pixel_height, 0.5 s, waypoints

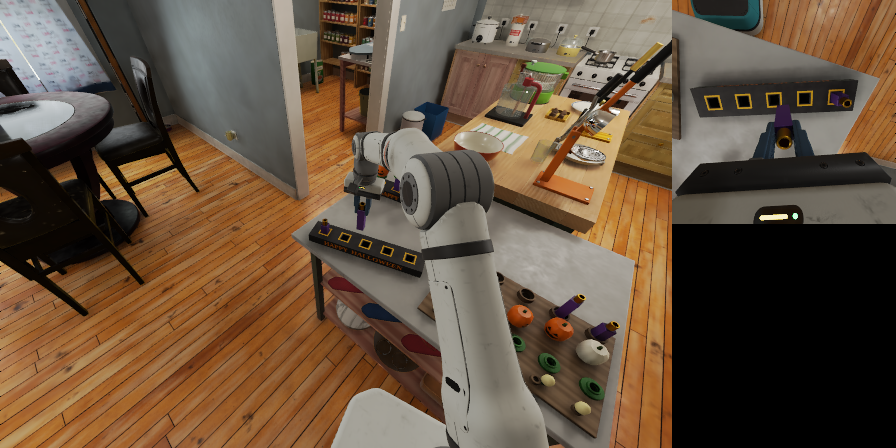R 84 561 628, 1 100 0, -93 0 37, 23. Base. Camera 745, 0 71 71, 100 0 0

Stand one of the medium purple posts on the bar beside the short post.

R345217131501505500478 B500500500
